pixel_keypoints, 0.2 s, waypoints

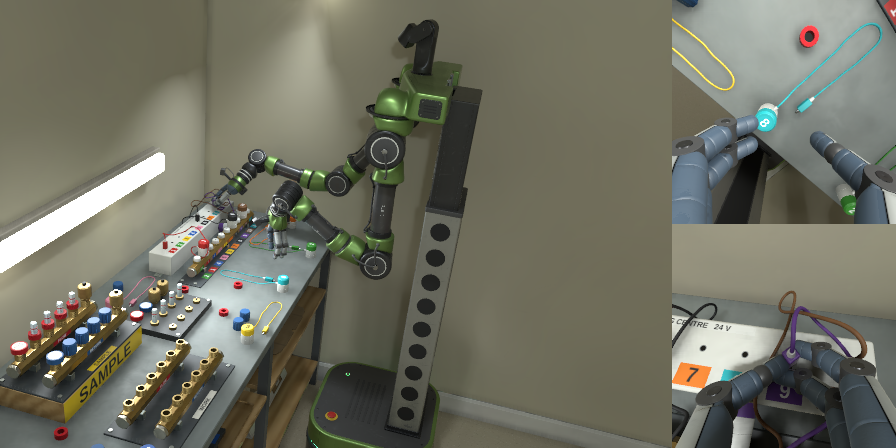R -475 -86 2525, -74 58 33, 4 -46 89, 0, tips 0 -4 141, 12 16 148, -12 -4 140. L -202 86 2115, -10 90 42, -43 -42 80, 49, tips 0 34 145, 12 -32 146, -12 -33 146. Base. Camera 1119, 10 -90 -41

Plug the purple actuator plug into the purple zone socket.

R401441501379470501380467501t500527481i500464479m500486491 L441488500434529502442545498t500500500i500500500m500500500 B500500500
